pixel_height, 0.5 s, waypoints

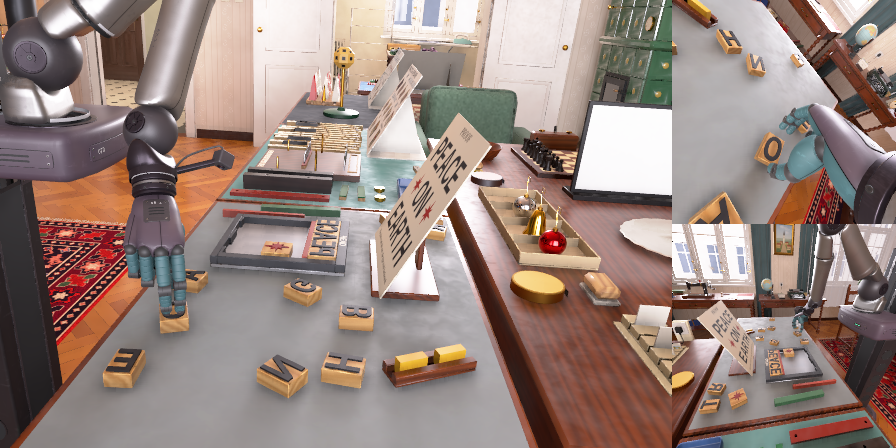R -213 383 687, 0 100 0, 30 0 -96, 58, tips 15 10 125, 24 84 126, 6 84 125, -10 40 66, -22 39 59. Base. Camera 434, 2 36 93, 100 -5 0

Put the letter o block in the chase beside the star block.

R173307026500499500488t500506500i500493500m500493500r500500500l500500500 B500500500
